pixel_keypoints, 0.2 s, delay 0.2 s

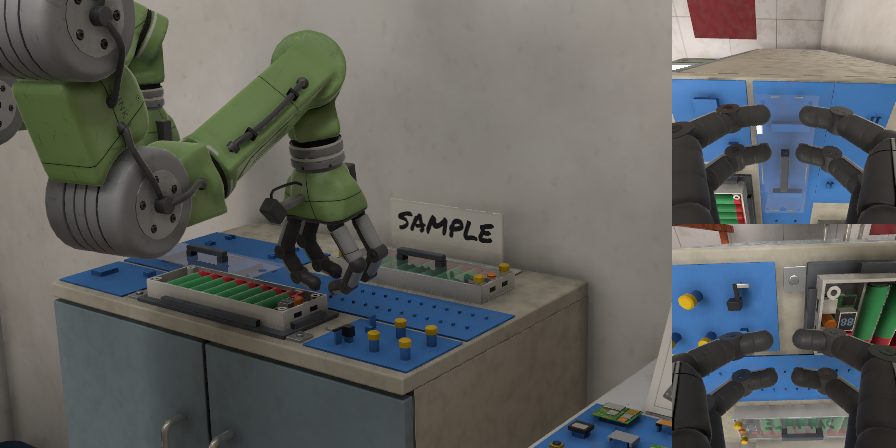R -1 73 1266, 12 93 35, -76 -14 63, 14, tips 18 -15 130, 18 15 130, -18 14 130, -18 -14 130. L -265 -19 1588, 4 97 24, 65 -21 73, 21, tips 18 19 130, 18 -19 130, -18 -18 130, -18 18 130. Base. Camera 427, -4 -97 -24

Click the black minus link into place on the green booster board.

R506467468536620469508611472t501500500i500500500m500502500r500499500 L310356500326475499307483501t500499499i500500500m500500500r500500500 B500500500
